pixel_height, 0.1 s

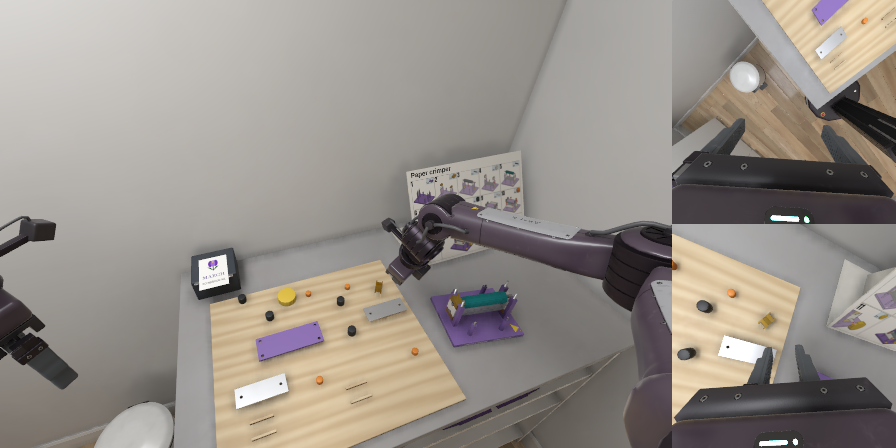R 171 621 544, -2 92 39, 73 -25 63, 32. L -384 389 203, 0 100 0, 89 0 -45, 110. Base. Camera 740, 0 64 77, 100 0 0

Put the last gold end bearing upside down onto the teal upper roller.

R394272109512530512500 L035354351 B500500500
